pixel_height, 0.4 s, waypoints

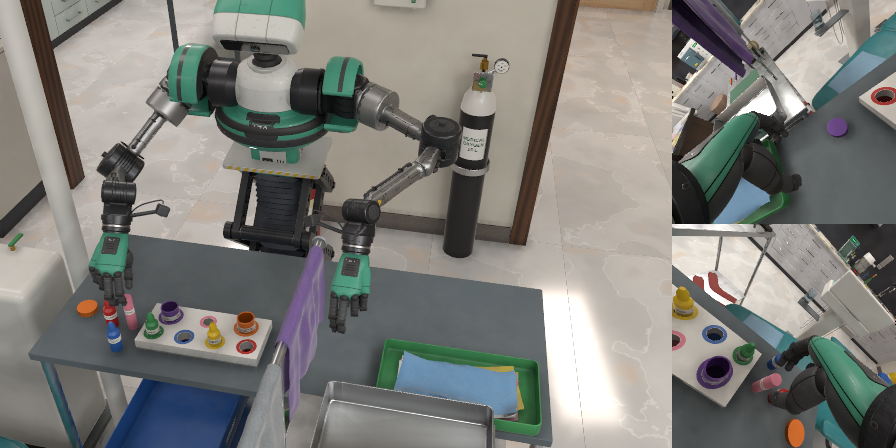R -461 1006 1115, 0 100 0, -11 0 -99, 38, tips 15 20 125, 24 73 125, 6 74 125, -10 40 66, -21 39 59. L 22 985 1026, 1 100 -1, 22 1 98, 61, tips 15 -9 125, 24 -85 126, 6 -85 126, -10 -40 66, -21 -39 59. Base. Camera 1115, 0 59 81, 100 -1 0

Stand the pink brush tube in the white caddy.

R124294101500500500499t500500500i500500500m500500500r500501500l500500500 L347315130500498500501t500500500i500501500m500500500r500500500l500500499 B500500500
